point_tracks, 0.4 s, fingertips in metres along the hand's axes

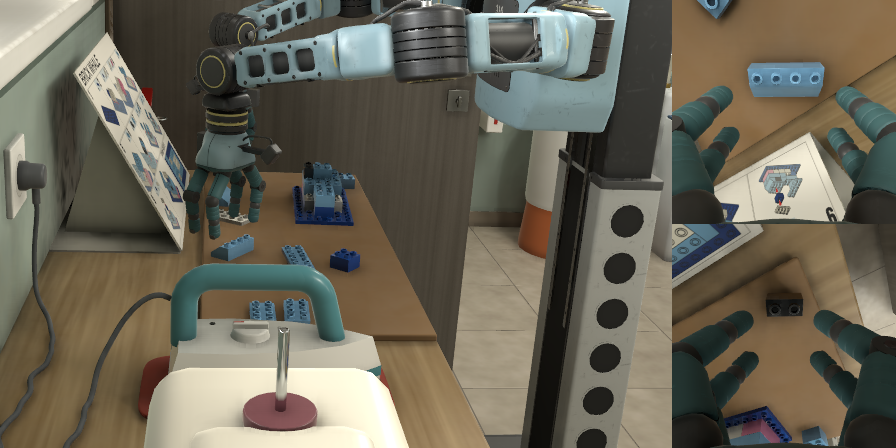R -198 -136 1804, -6 95 32, 34 -28 90, 44, tips 19 -30 131, 19 30 131, -19 30 131, -19 -30 131. L -164 -8 1418, -6 95 32, -52 24 -82, 76, tips 19 46 131, 19 -46 131, -19 -46 131, -19 45 131. Base. Camera 506, 6 -95 -31
0: (231.1, 86.8, 1.766)
1: (221.7, 154.0, 1.776)
2: (236.6, 146.8, 1.833)
3 thumb: (0.019, -0.030, 0.131)
4 index: (0.019, 0.030, 0.131)
5 middle: (-0.019, 0.030, 0.131)
6 ring: (-0.019, -0.030, 0.131)
10: (225.5, 138.2, 1.380)
11: (203.2, 225.7, 1.379)
12: (243.3, 210.2, 1.457)
13 thumb: (0.019, 0.046, 0.131)
14 index: (0.019, -0.046, 0.131)
15 middle: (-0.019, -0.046, 0.131)
16 ring: (-0.019, 0.045, 0.131)
base: (0.000, 0.000, 0.000)

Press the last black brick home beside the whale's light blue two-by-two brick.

0: (231.2, 86.7, 1.767)
1: (221.7, 154.0, 1.776)
2: (236.7, 146.8, 1.833)
10: (225.7, 139.0, 1.381)
11: (203.0, 226.4, 1.379)
12: (242.4, 211.0, 1.458)
13 thumb: (0.019, 0.047, 0.131)
15 middle: (-0.019, -0.045, 0.131)
16 ring: (-0.019, 0.046, 0.131)
